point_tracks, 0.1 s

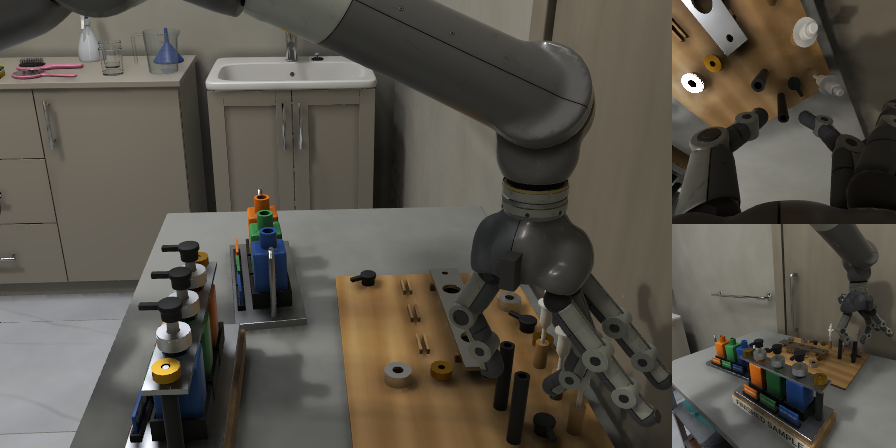R 193 148 714, 5 92 38, 84 17 -52, 42, tips 0 -34 176, 30 125 157, 0 31 178, -30 122 159. Camera 537, 0 -91 -42
0: (529.4, 261.7, 0.668)
1: (494.1, 358.6, 0.730)
2: (552.7, 375.3, 0.698)
3: (0.000, -0.034, 0.176)
4: (0.030, 0.125, 0.157)
5: (0.000, 0.031, 0.178)
6: (-0.030, 0.122, 0.159)

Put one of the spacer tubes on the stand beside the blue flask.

0: (527.7, 269.4, 0.671)
1: (501.0, 367.5, 0.729)
2: (542.8, 379.6, 0.706)
3: (0.000, -0.026, 0.176)
4: (0.030, 0.124, 0.158)
5: (0.000, 0.022, 0.177)
6: (-0.030, 0.125, 0.156)
